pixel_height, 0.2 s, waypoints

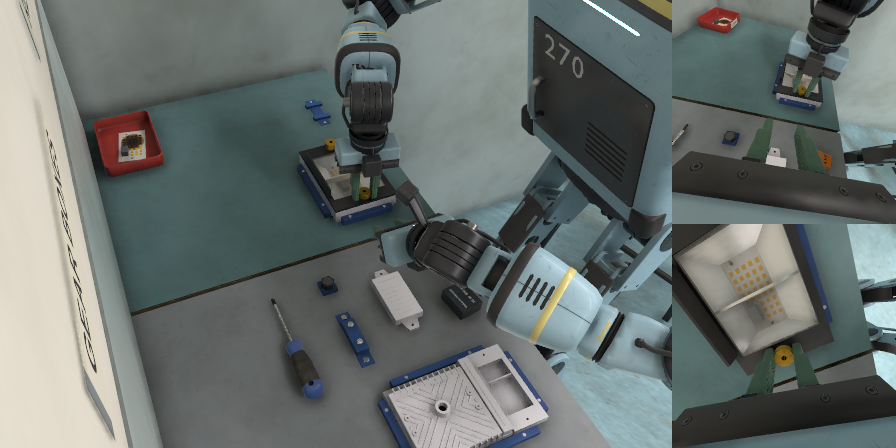R 73 824 873, 0 100 0, 98 0 21, 24. L 104 740 696, -34 57 75, 92 1 40, 30. Base. Camera 873, 2 72 69, 100 -2 0

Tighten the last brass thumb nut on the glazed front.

R363191050501602500476 L388228133501500500500 B500501500
